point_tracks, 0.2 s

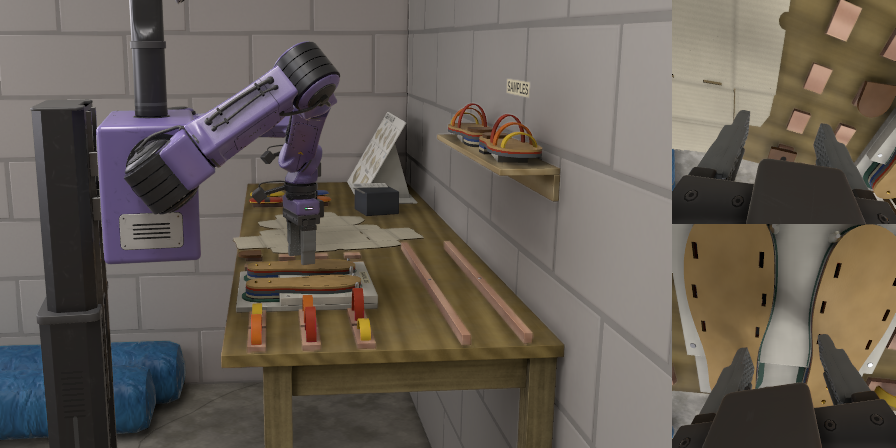R -73 64 1755, 0 97 22, 38 20 -90, 68. L -83 -39 2050, 1 98 22, 22 21 -95, 68. Base. Camera 520, 0 -98 -21
0: (299.8, 197.3, 1.729)
1: (293.4, 248.3, 1.795)
2: (307.9, 258.2, 1.715)
10: (300.5, 158.6, 2.024)
11: (304.6, 210.5, 2.008)
12: (298.1, 203.7, 2.092)
base: (0.000, 0.000, 0.000)

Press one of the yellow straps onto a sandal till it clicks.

0: (326.4, 202.5, 1.675)
1: (312.8, 256.1, 1.734)
2: (341.0, 264.4, 1.669)
10: (300.5, 158.7, 2.025)
11: (304.5, 210.5, 2.009)
12: (298.0, 203.7, 2.093)
